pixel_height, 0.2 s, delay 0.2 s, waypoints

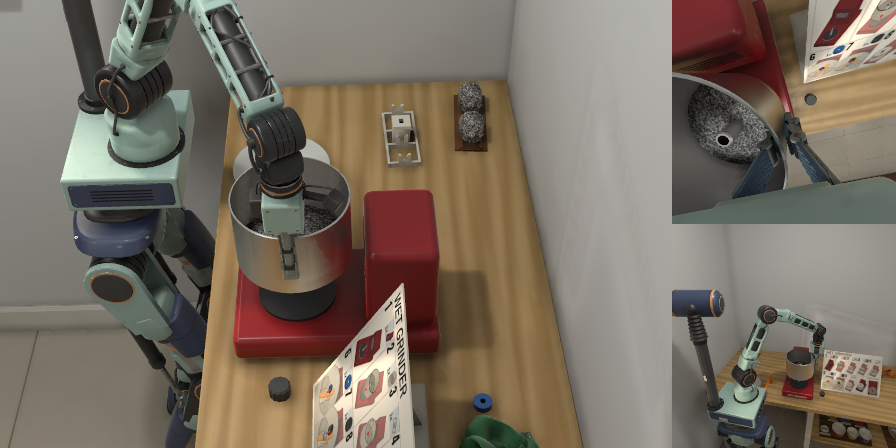R -110 1219 1128, 1 100 1, 1 1 -100, 4. Base. Camera 1453, -2 71 71, 100 3 0

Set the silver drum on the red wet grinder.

R290278200506500501496 B500500500
